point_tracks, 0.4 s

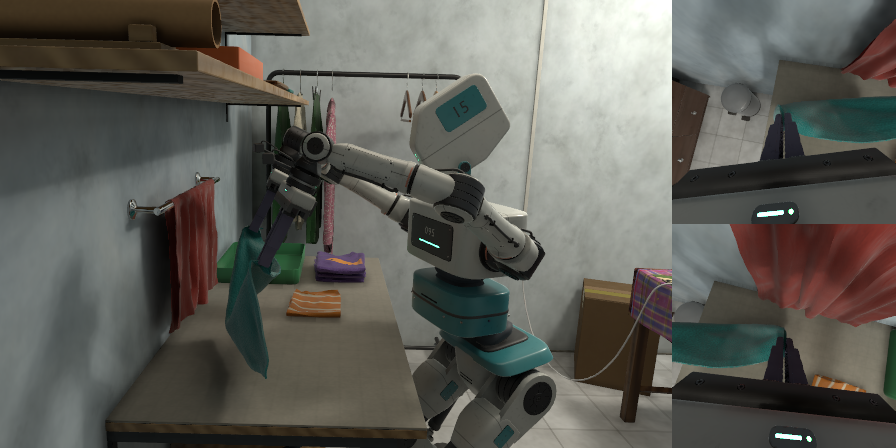R -218 6 1423, -45 89 10, -12 -17 98, 4. L -149 75 1107, -44 89 9, -30 -24 92, 4. Base. Camera 1349, 3 -98 -20
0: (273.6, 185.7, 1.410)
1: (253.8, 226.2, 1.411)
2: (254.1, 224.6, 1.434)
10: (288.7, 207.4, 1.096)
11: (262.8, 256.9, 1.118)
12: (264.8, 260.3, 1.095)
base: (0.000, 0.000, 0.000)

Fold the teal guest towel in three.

0: (268.0, 186.9, 1.413)
1: (248.3, 227.5, 1.412)
2: (248.5, 225.7, 1.438)
10: (286.3, 210.1, 1.088)
11: (260.1, 260.2, 1.107)
12: (261.8, 263.1, 1.088)
